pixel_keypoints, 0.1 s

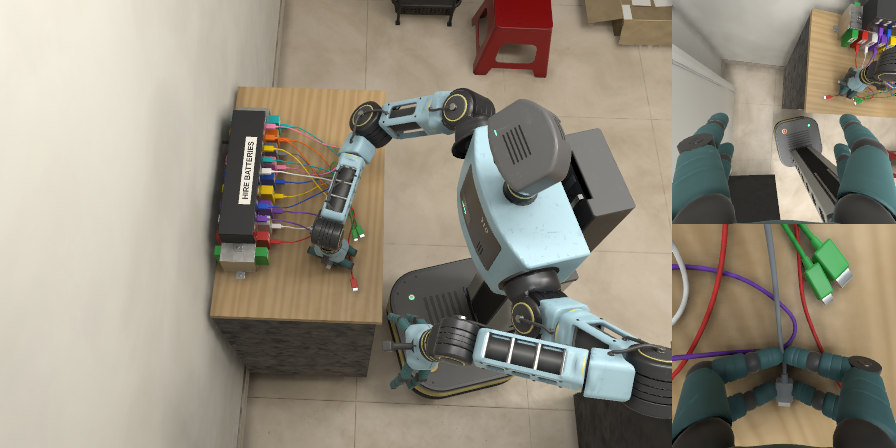R -5 86 1750, 7 28 96, 92 35 -17, 0, tips 19 -8 109, 19 7 109, -19 14 107, -19 -14 107. L 132 252 1287, -32 24 92, -1 -97 25, 112, tips 19 66 131, 19 -66 131, -19 -66 131, -19 66 131. Base. Camera 2435, -1 -40 -92

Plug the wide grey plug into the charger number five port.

R494525490494540491501544491t500506496i500492494m500494497r500506497 L592680500563637500566737500 B500500500
